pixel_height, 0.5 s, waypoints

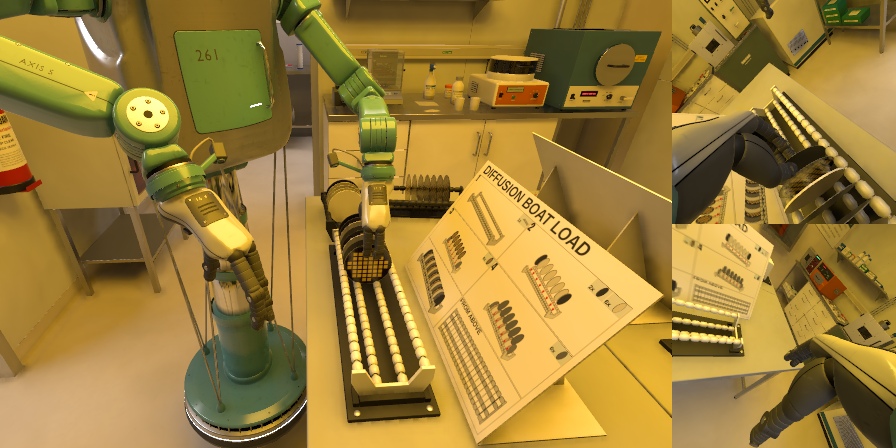R -127 305 355, 0 100 0, 75 0 -66, 96, tips 15 -12 123, 21 106 124, 4 106 125. L 69 399 599, -1 99 14, -6 -14 99, 5, tips 15 -36 123, 21 -56 125, 4 -56 125. Base. Camera 517, 0 50 87, 100 -1 0

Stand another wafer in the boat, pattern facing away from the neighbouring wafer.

R234292212 L369235146499500501502t500501501i500500500m500499500 B500500500
